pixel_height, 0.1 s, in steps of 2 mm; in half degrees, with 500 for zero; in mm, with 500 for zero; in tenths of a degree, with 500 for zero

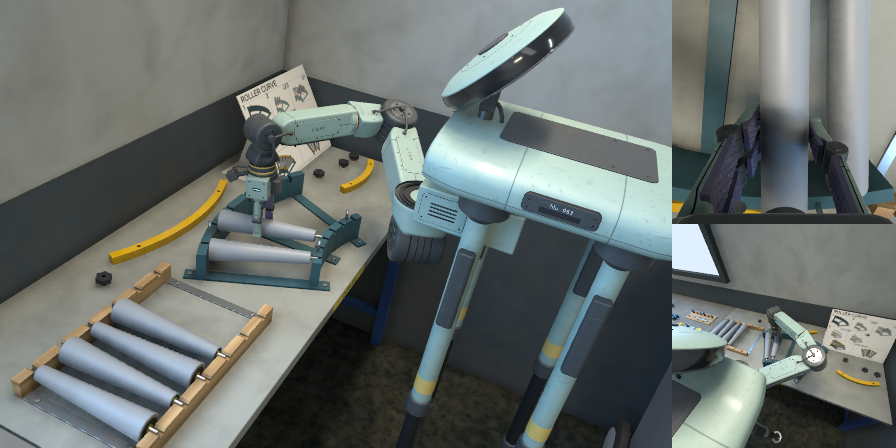R -76 790 1226, 5 100 -1, -18 0 -98, 43. Base. Camera 1668, 7 53 85, 99 -14 0

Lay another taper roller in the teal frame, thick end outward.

R259225439500500500489
